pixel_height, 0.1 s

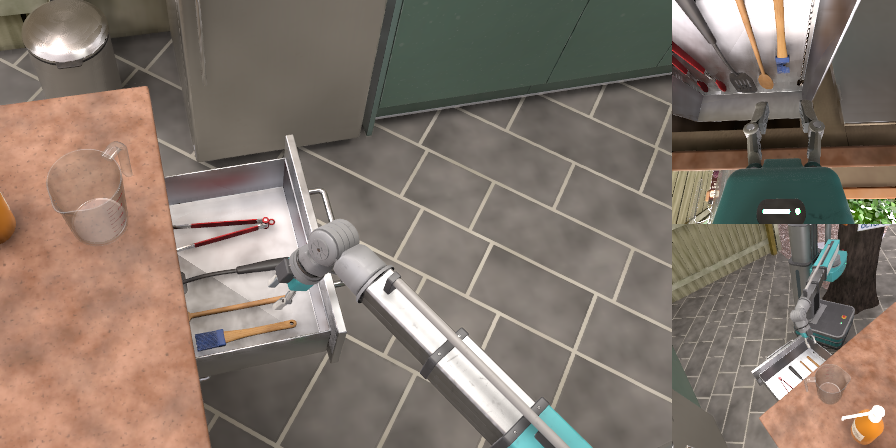R 10 1317 576, -47 87 -12, 25 0 -97, 34. Camera 1504, 8 87 48, 100 -9 0

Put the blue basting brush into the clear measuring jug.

R275294178502500490500
